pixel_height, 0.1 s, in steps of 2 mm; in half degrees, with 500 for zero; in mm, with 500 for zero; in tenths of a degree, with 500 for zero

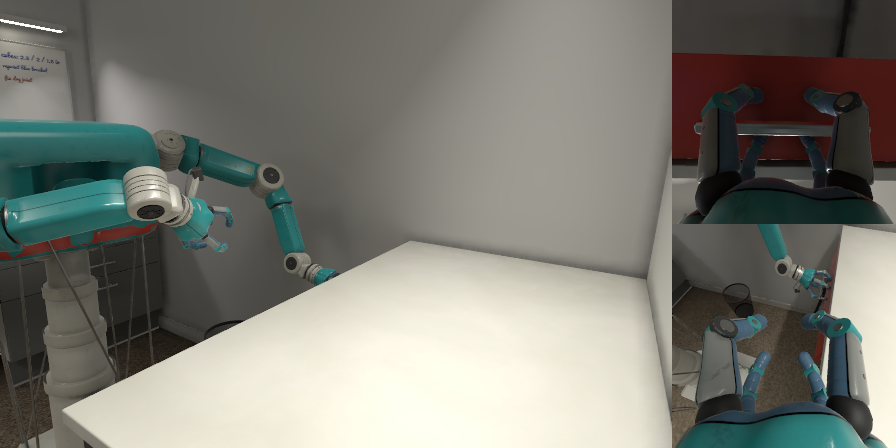R -249 209 855, 26 50 82, 58 60 -55, 53, tips 0 -33 123, 33 0 123, 0 33 123, -33 0 124. L 53 473 1170, 79 31 -53, 19 69 70, 61, tips 0 37 123, 37 0 123, 0 -37 123, -36 0 123. Base. Camera 1177, 0 21 98, 100 -2 0

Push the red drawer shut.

R214232484500500500507t500497500i502500500m500502500r498500500 L346295352500500500503t500502500i502500500m500499500r499500500 B500500500
